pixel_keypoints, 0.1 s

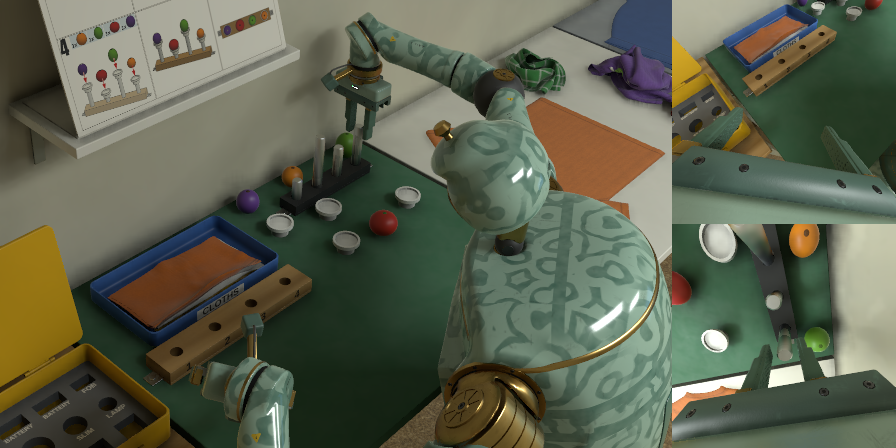R 47 -194 2022, -6 80 60, -74 -44 50, 35. L -141 228 1401, -23 10 97, 94 27 19, 110. Base. Camera 1172, 7 -79 -60

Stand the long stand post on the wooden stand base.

R527287503531371503512356503 L413745500445754500355721500 B500500500
